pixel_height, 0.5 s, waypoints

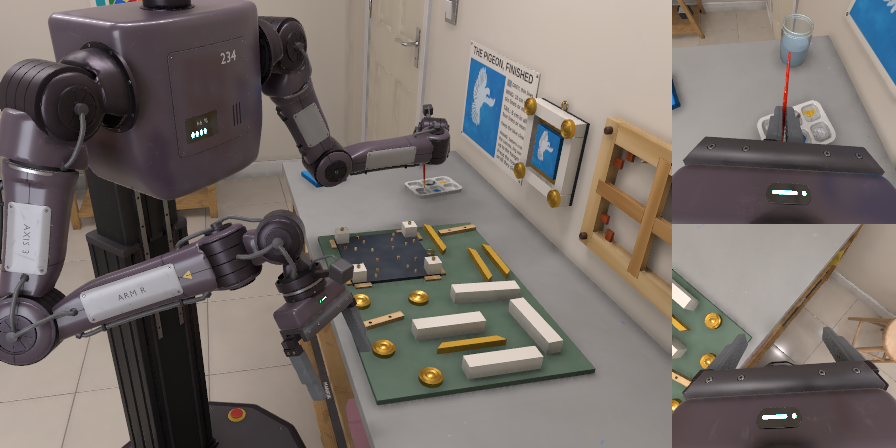R 13 580 649, 41 87 -28, -56 0 -83, 110. L 259 629 1572, 5 66 75, 100 0 -6, 4. Base. Camera 725, 0 47 88, 100 -1 0

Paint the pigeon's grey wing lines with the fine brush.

R340365145 L422160073500500501502 B500500500
